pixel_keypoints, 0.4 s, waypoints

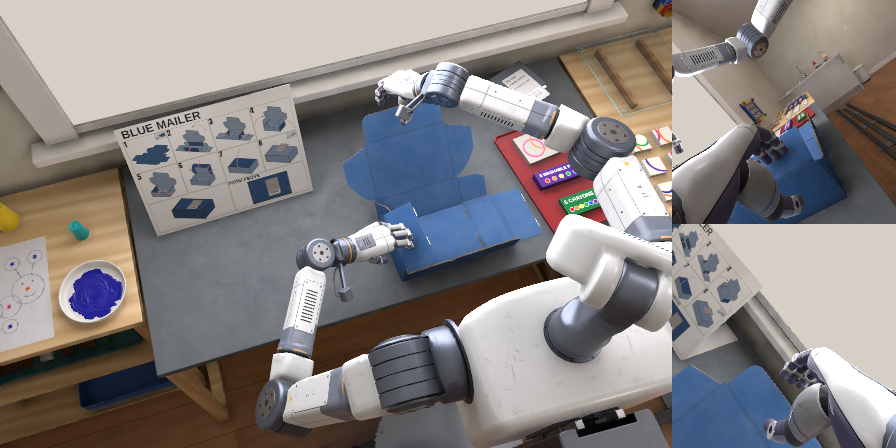R 135 -270 1375, -5 39 92, -65 -71 26, 58, tips 15 10 124, 21 83 125, 4 83 125, -12 83 121, -27 86 109. L 142 67 1377, 51 19 84, -77 53 35, 56, tips 15 -11 125, 21 -83 125, 4 -82 125, -12 -84 122, -27 -82 111. Base. Camera 1349, 0 -46 -89

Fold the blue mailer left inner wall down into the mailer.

R550295544560360533537331541t499500500i500499500m500500500r500500500l500500500 L535528501547552500571529502t500500500i500500500m500501500r500500500l500496498 B500500500
